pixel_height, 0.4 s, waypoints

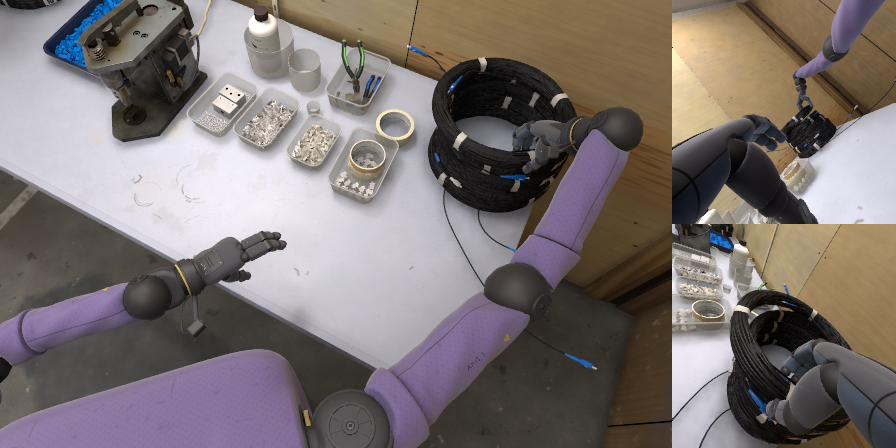R 368 748 500, -13 98 -14, -17 11 98, 19, tips 17 22 105, 26 57 106, 7 57 106. L -133 797 313, 56 74 38, -62 67 -40, 83, tips 17 11 104, 26 -92 106, 7 -92 106. Camera 940, 1 90 43, 100 -1 0

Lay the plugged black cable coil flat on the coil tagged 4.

R531151192501507499485t504532486i500480491m500490497 L260258143t500499500i500501500m500500500
